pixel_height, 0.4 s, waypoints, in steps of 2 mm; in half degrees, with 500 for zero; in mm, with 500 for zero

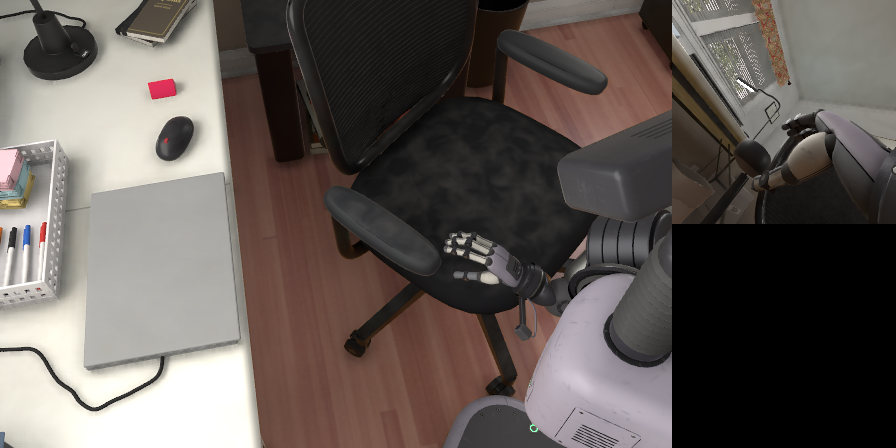R 159 1034 624, -91 27 32, -26 -96 10, 74, tips 13 -4 105, 18 82 105, 3 83 106, -10 83 102. Camera 1658, -4 82 57, 100 5 0

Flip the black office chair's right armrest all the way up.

R439260304500500500491t500505500i500496500m500496500r500493500
